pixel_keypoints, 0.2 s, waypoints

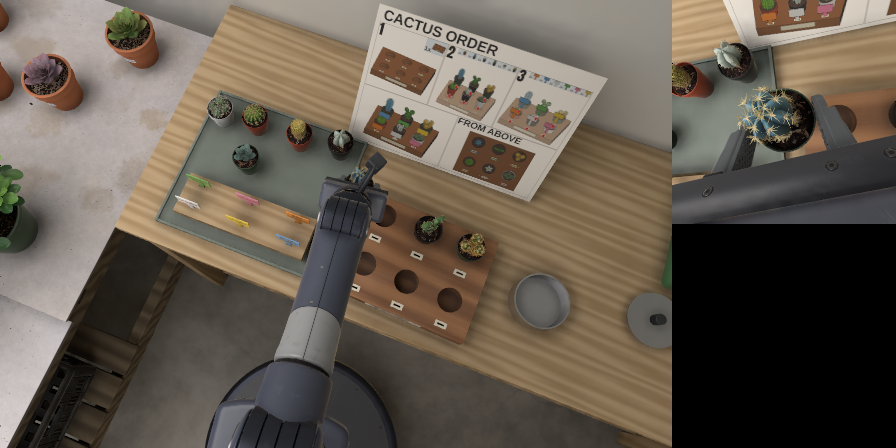R 44 -73 964, 14 -32 94, 97 24 -7, 55. Base. Camera 1048, 0 -27 -96

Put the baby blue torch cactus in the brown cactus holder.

R536487508527451507560468506 B500500500
